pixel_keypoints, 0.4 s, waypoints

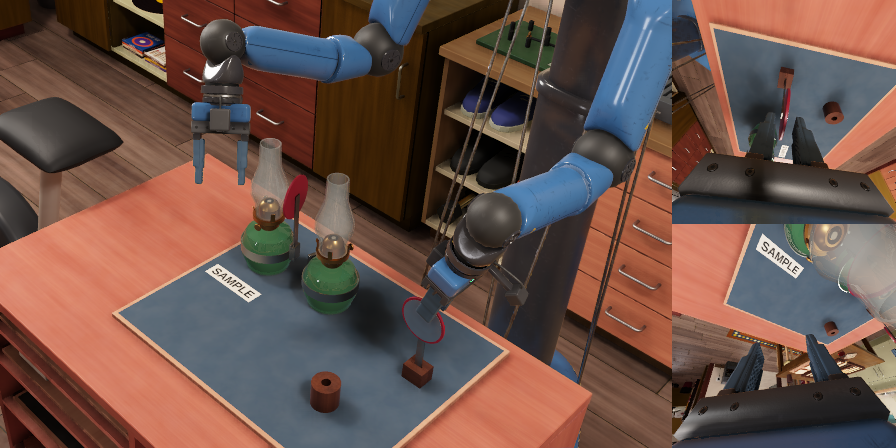R -195 -79 1535, -4 99 12, 100 3 7, 60. L 151 127 1409, -28 59 75, -68 43 -59, 27. Base. Camera 1897, 6 -80 -60

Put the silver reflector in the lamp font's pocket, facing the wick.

R386322500361428500408430500 L623562505590630510597621499
